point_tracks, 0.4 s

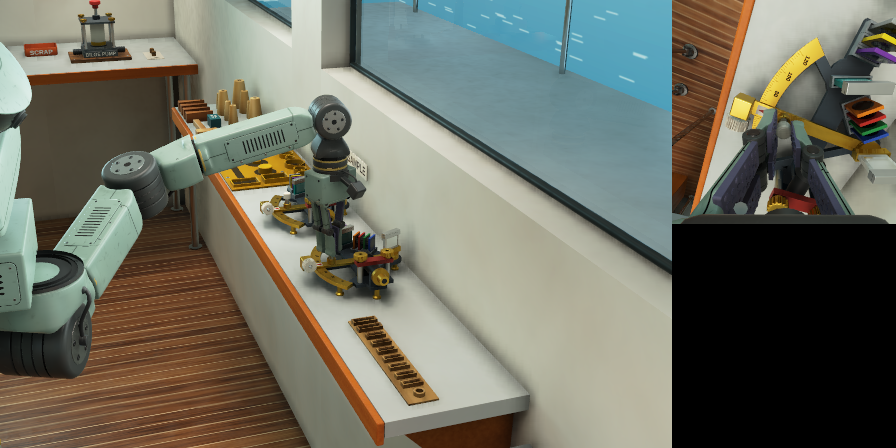R -9 36 1743, 1 93 38, 76 -26 60, 13. Base. Camera 776, 1 -92 -38
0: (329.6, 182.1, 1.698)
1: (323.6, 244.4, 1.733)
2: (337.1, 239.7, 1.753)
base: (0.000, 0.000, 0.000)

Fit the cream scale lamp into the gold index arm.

0: (329.7, 182.6, 1.698)
1: (321.7, 245.7, 1.730)
2: (339.2, 239.5, 1.757)
